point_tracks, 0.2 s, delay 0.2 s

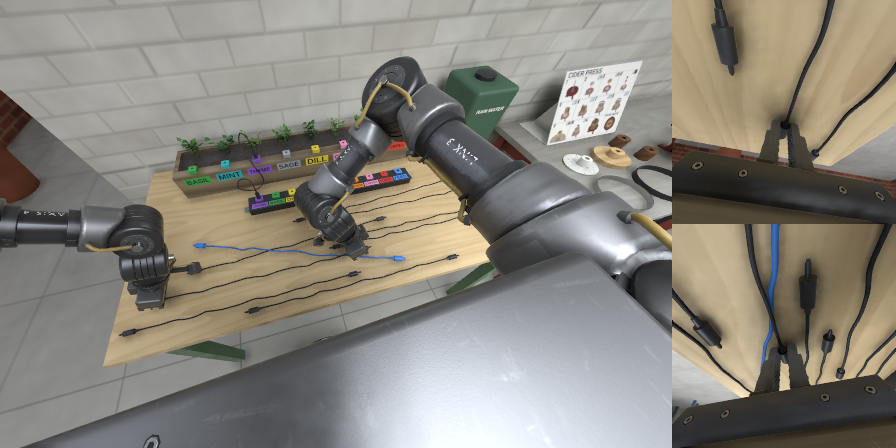R 81 75 693, 40 39 83, -33 -78 53, 12. L -477 202 606, -41 60 69, 27 80 -54, 12. Base. Camera 632, 0 -56 -83
0: (347.1, 233.6, 0.594)
1: (363.1, 251.7, 0.685)
2: (359.0, 243.0, 0.702)
10: (151.8, 278.6, 0.524)
11: (157.7, 303.7, 0.597)
12: (159.6, 292.0, 0.615)
base: (0.000, 0.000, 0.000)

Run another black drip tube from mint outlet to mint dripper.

0: (348.9, 227.3, 0.579)
1: (362.2, 245.4, 0.675)
2: (359.8, 239.7, 0.685)
10: (143.4, 273.7, 0.505)
11: (154.0, 297.0, 0.586)
12: (155.0, 289.7, 0.596)
